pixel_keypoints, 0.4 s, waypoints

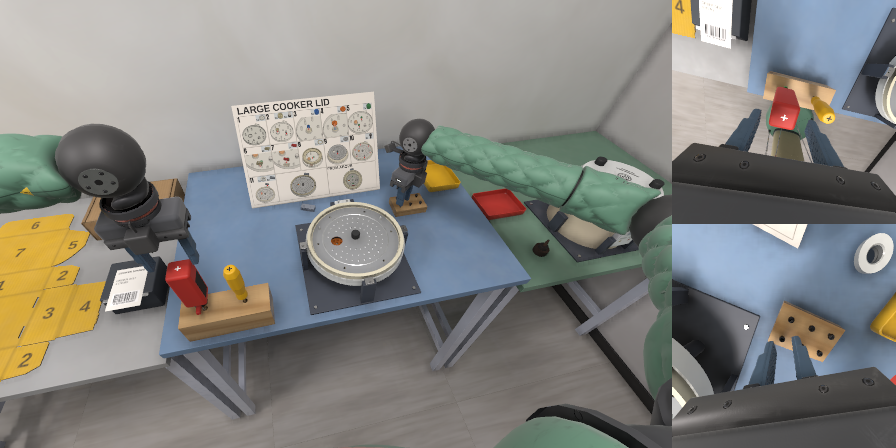R 200 -75 914, -1 67 74, 66 -56 51, 23. L -284 62 531, 0 67 75, 97 -17 15, 62. Base. Head -10 48. Camera 688, 0 -67 -74

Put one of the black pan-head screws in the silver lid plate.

R572413500 L303480500 B500500500
